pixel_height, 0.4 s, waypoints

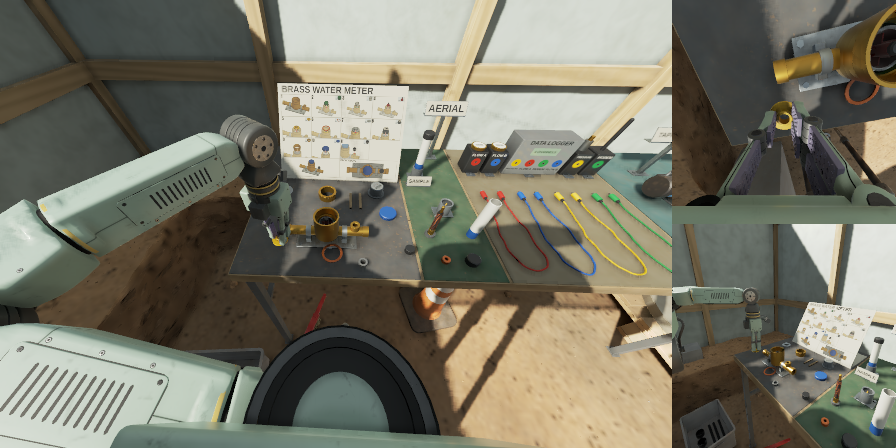R -143 439 345, 0 100 0, 97 0 -25, 19. Camera 520, 0 76 65, 100 0 0

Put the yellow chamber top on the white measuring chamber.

R304209133500483500498
